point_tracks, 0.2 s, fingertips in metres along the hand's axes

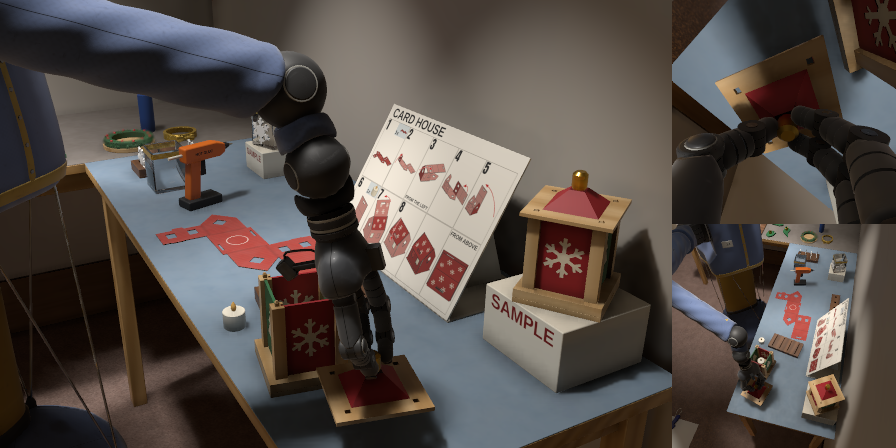R 45 171 974, 25 91 33, 23 -39 89, 10, tips 0 -16 176, 15 16 178, -15 15 178. Base. Camera 644, -1 -92 -39
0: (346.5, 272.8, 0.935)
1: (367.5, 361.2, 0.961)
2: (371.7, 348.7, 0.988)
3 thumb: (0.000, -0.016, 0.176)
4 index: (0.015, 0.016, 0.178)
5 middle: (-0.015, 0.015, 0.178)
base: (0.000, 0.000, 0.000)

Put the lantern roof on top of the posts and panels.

0: (333.4, 227.6, 0.915)
1: (355.2, 317.0, 0.947)
2: (358.2, 309.1, 0.965)
3 thumb: (0.000, -0.002, 0.170)
4 index: (0.015, 0.004, 0.173)
5 middle: (-0.015, 0.003, 0.173)
